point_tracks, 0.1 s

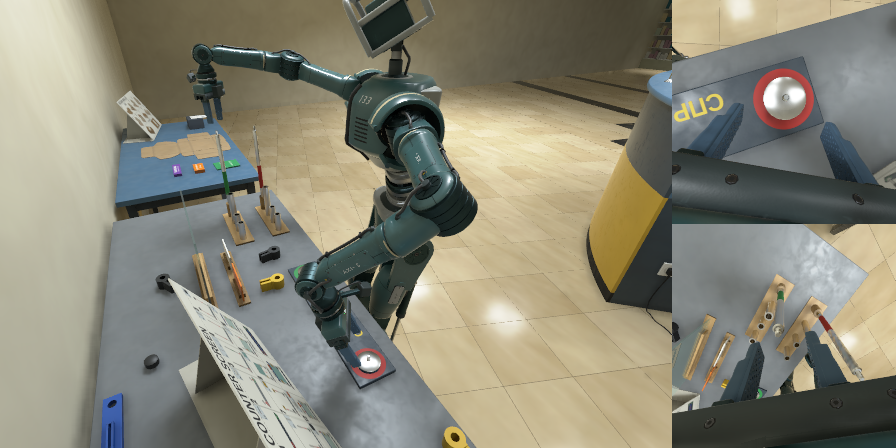R -439 -383 1227, 2 86 51, 33 -49 81, 45. L 44 278 781, 44 78 45, -5 52 -85, 82. Base. Camera 721, 0 -85 -52
0: (206.7, 81.8, 1.165)
1: (208.3, 119.5, 1.201)
2: (219.4, 115.2, 1.253)
10: (330.9, 309.2, 0.727)
11: (354.1, 363.0, 0.738)
12: (354.3, 326.4, 0.825)
base: (0.000, 0.000, 0.000)

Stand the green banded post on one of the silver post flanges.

0: (207.8, 91.0, 1.175)
1: (209.4, 128.1, 1.212)
2: (220.2, 123.3, 1.264)
10: (330.8, 309.3, 0.727)
11: (354.0, 363.0, 0.738)
12: (354.2, 326.4, 0.825)
